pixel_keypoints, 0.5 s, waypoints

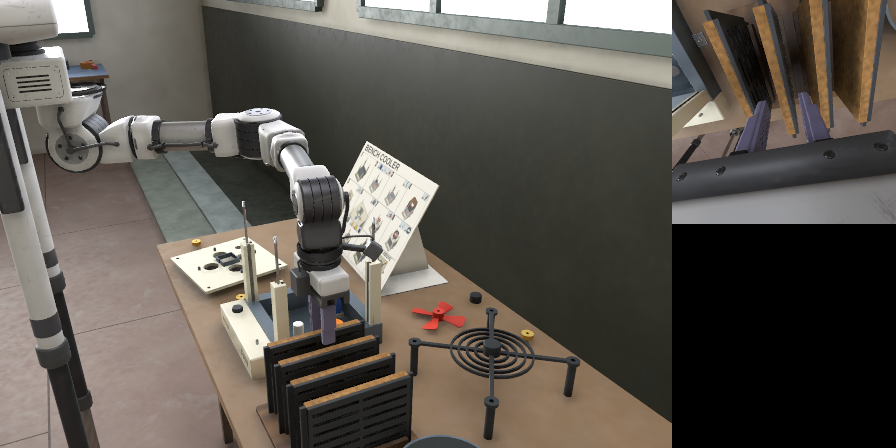R -21 169 949, 2 92 40, 42 35 -84, 34. Base. Camera 725, -2 -92 -40

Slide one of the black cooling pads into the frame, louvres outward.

R484604527480685525494712526 B500500500
